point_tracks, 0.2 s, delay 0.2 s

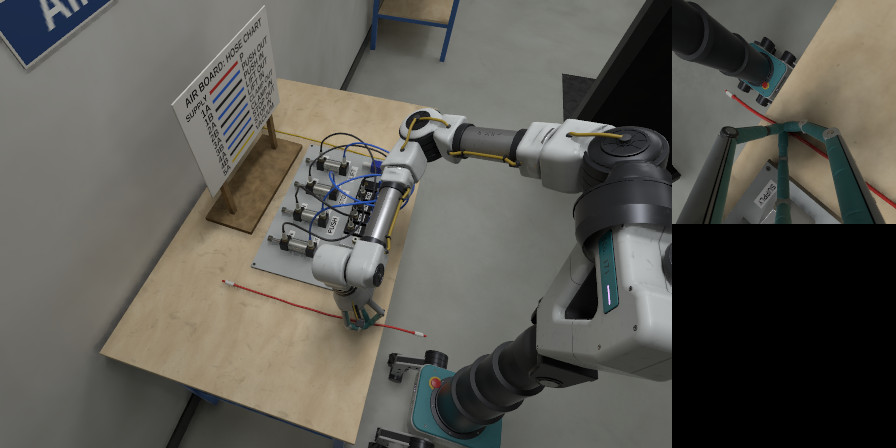R 83 258 1004, 30 60 75, -92 -2 39, 0, tips 0 -6 199, 6 1 201, -6 2 201. Base. Camera 1841, -1 -56 -83
0: (354.6, 300.7, 0.915)
1: (370.1, 321.5, 1.000)
2: (362.8, 320.5, 1.008)
3: (0.000, -0.006, 0.199)
4: (0.006, 0.001, 0.201)
5: (-0.006, 0.002, 0.201)
base: (0.000, 0.000, 0.000)

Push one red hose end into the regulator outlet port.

0: (368.9, 304.0, 0.911)
1: (383.7, 324.7, 0.996)
2: (376.3, 323.7, 1.004)
3: (0.000, -0.005, 0.198)
4: (0.001, 0.000, 0.198)
5: (-0.001, 0.001, 0.198)
